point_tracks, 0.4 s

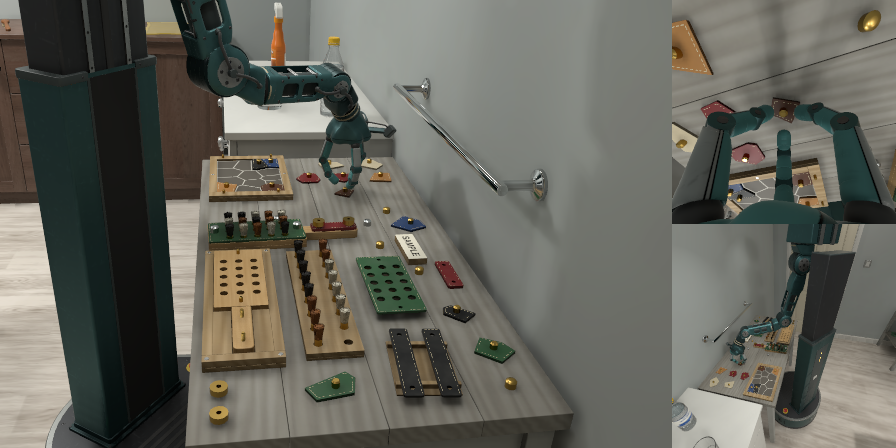R 22 -103 1468, -4 90 43, -61 32 -73, 30, tips 0 -23 152, 20 12 152, -20 12 153. Base. Camera 576, 5 -90 -43
0: (347.7, 126.8, 1.417)
1: (351.3, 174.9, 1.486)
2: (338.3, 180.7, 1.450)
3: (0.000, -0.023, 0.152)
4: (0.020, 0.012, 0.152)
5: (-0.020, 0.012, 0.153)
base: (0.000, 0.000, 0.000)

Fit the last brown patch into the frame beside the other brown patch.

0: (347.4, 134.7, 1.425)
1: (349.3, 183.0, 1.490)
2: (340.1, 187.3, 1.464)
3: (0.000, -0.015, 0.152)
4: (0.014, 0.008, 0.152)
5: (-0.014, 0.007, 0.153)
base: (0.000, 0.000, -0.001)
